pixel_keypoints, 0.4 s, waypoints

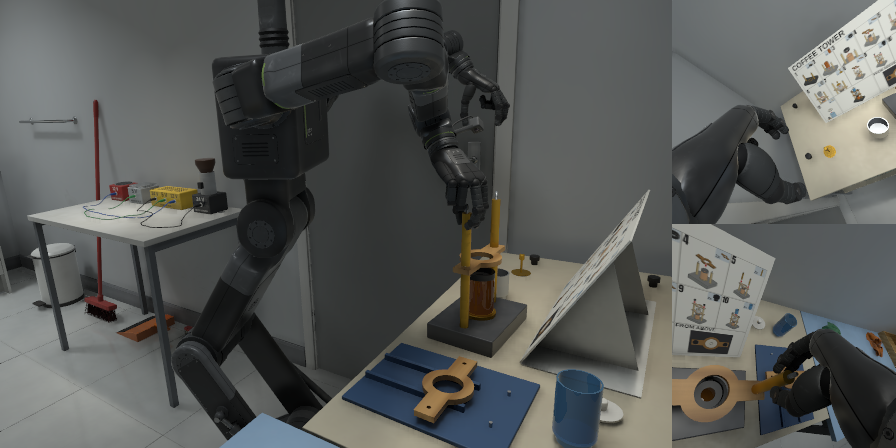R 250 -8 899, 5 96 26, 38 22 -90, 17, tips 15 30 124, 24 61 126, 6 62 126, -10 43 56, -22 42 51. L 385 -273 1245, 5 96 26, -86 -9 50, 70, tips 15 -4 124, 24 -89 126, 6 -90 126, -10 -40 66, -22 -39 59. Base. Camera 503, -5 -96 -27

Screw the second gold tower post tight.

R630399499617493489641493511t500497500i500505500m500504499r500498508l500498505 L645274500625345501663344498t500500500i500500500m500500500r500500499l500500500 B500500500
